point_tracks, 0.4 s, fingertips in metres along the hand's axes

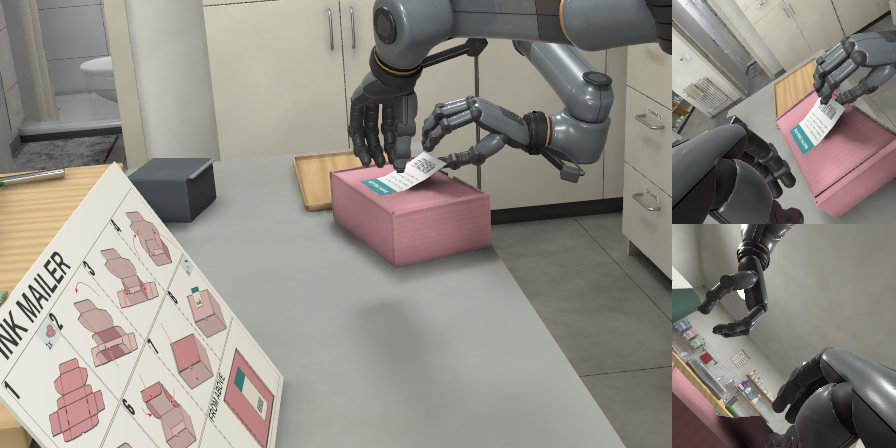R 150 -108 1473, -86 47 21, -51 -73 -46, 20, tips 17 27 123, 25 64 124, 6 64 124, -14 64 120. L 75 -88 1305, 7 94 34, 37 29 -88, 20, tips 17 -28 123, 25 -65 125, 6 -65 125, -14 -65 121. Base. Camera 1321, -7 -94 -35
0: (509.0, 109.9, 1.448)
1: (442.6, 160.1, 1.482)
2: (430.2, 139.6, 1.464)
3 thumb: (0.017, 0.027, 0.123)
4 index: (0.025, 0.064, 0.124)
5 middle: (0.006, 0.064, 0.124)
6 ring: (-0.014, 0.064, 0.120)
10: (387.5, 65.4, 1.264)
11: (398.8, 159.8, 1.287)
12: (385.8, 152.7, 1.323)
13 thumb: (0.017, -0.028, 0.123)
14 index: (0.025, -0.065, 0.125)
15 middle: (0.006, -0.065, 0.125)
16 ring: (-0.014, -0.065, 0.121)
base: (0.000, 0.000, 0.000)

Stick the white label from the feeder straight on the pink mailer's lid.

0: (509.1, 110.5, 1.448)
1: (442.8, 160.7, 1.482)
2: (430.3, 140.2, 1.464)
5 middle: (0.006, 0.063, 0.124)
14 index: (0.025, -0.065, 0.124)
15 middle: (0.006, -0.066, 0.125)
